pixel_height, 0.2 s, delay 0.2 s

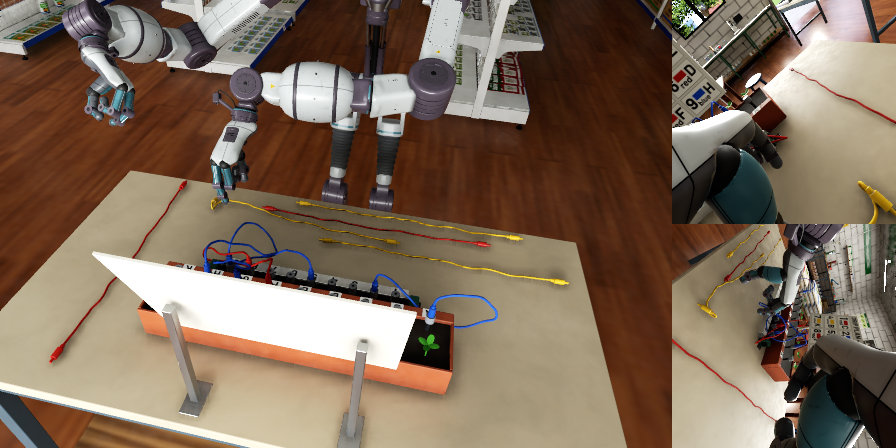R -542 607 1030, -29 77 -57, 89 0 -45, 11, tips 24 36 133, 26 81 135, 9 54 93. L -233 753 983, 8 100 -5, 33 2 94, 54, tips 21 -7 153, 21 -108 155, 9 -55 93. Base. Camera 861, 3 66 75, 100 -4 0

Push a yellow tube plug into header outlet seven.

R103123252500500500499t500500501i500499499m500500500 L241175142501500499500t500500500i500500500m500501499 B500500500
